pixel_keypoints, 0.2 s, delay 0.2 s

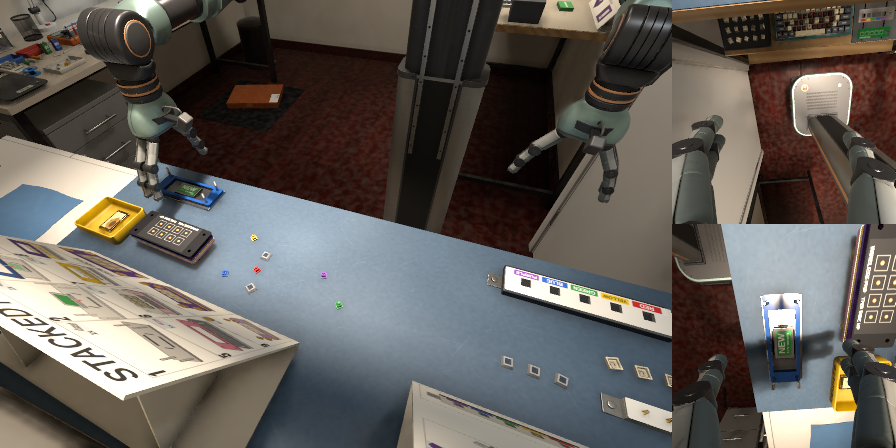R -305 -108 651, 2 67 74, -38 69 -62, 126, tips 0 -73 146, 12 72 147, -12 72 147. L 402 -83 605, 3 66 75, -87 -35 34, 126, tips 0 75 145, 12 -74 147, -12 -74 147. Base. Camera 471, -3 -67 -75

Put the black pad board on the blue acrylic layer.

R313339477362396474315457488t500510500i500490500m500490500 L757341500 B500500500
